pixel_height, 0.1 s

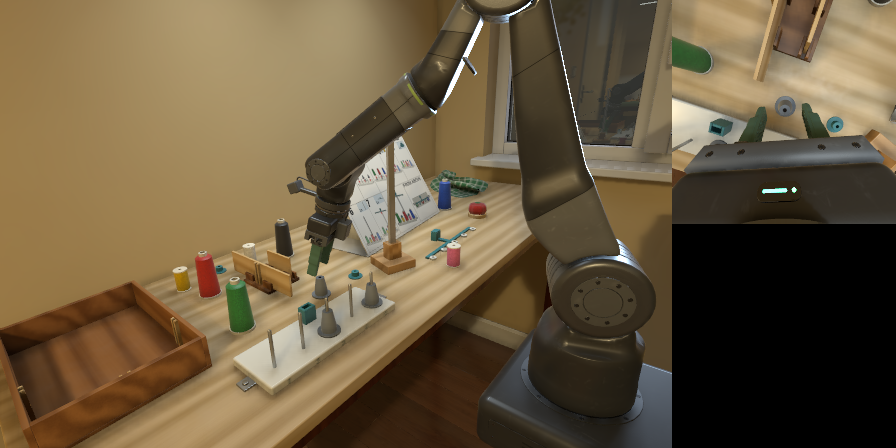R -61 344 744, -28 96 10, 35 0 94, 51. Base. Camera 419, -2 33 94, 100 7 0

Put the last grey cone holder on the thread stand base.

R318264072 B500500500
